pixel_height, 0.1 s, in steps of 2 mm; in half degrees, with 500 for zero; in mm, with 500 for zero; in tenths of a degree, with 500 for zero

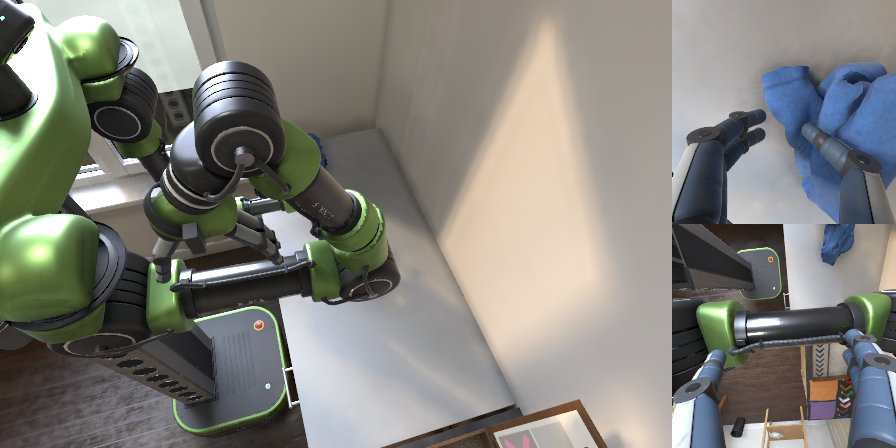R -151 440 233, 0 100 0, 97 0 25, 126, tips 0 -75 146, 12 74 147, -12 74 147. L 0 1084 655, 0 100 0, 96 0 -26, 39, tips 0 29 146, 12 -28 147, -12 -28 147. Base. Camera 1925, 0 83 56, 100 -1 0

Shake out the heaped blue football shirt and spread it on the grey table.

R219261742 L333241417500500500501t500500500i500500500m500500500 B500500500
